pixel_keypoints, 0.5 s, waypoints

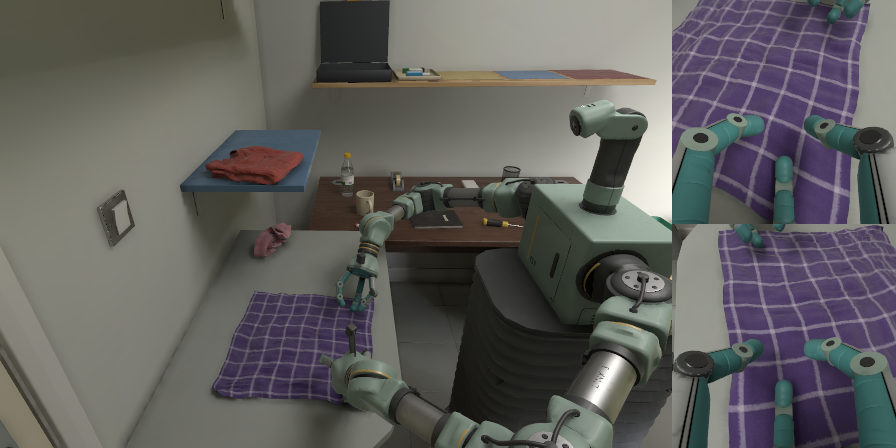R 46 227 1080, -29 91 -30, -74 -2 67, 44, tips 0 -30 147, 26 15 147, -26 15 146. L 14 331 892, -21 22 95, 81 -51 29, 44, tips 0 30 147, 26 -15 147, -26 -15 147. Base. Camera 1543, -2 -88 -48

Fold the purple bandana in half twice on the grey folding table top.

R527564505525626502506620507t500500500i500500500m500501500 L518730506515706504495728507i500500500m500500500
